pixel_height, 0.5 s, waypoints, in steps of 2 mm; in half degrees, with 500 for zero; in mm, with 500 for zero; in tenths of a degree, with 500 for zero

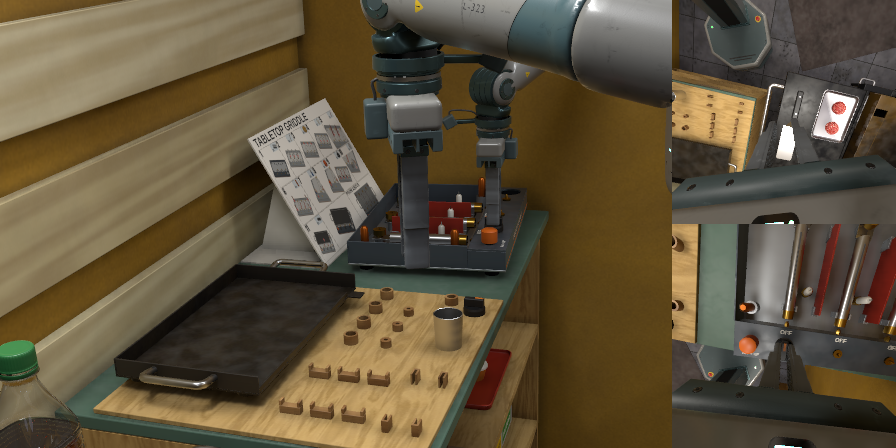R 277 577 1756, 0 100 0, 28 0 96, 11. L 62 329 908, 0 100 0, 3 0 -100, 28. Base. Camera 1528, -2 31 95, 100 6 0

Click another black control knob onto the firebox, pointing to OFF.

R492214479500500500515 L414249600 B500500500
